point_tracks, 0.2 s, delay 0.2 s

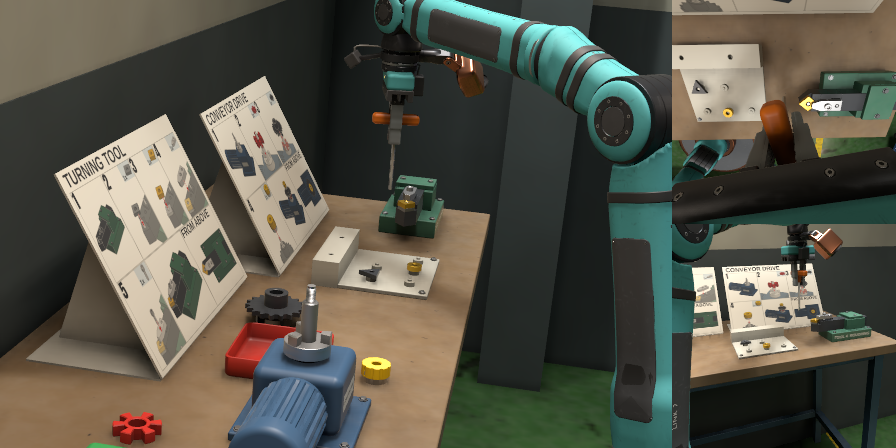R 105 -159 2025, -6 95 30, -2 -30 95, 19. Camera 643, 7 -95 -29
0: (398.1, 69.0, 1.989)
1: (393.9, 137.5, 2.006)
2: (392.2, 132.6, 2.044)

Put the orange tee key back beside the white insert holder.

0: (371.3, 83.3, 1.907)
1: (366.1, 153.2, 1.932)
2: (366.7, 150.6, 1.951)
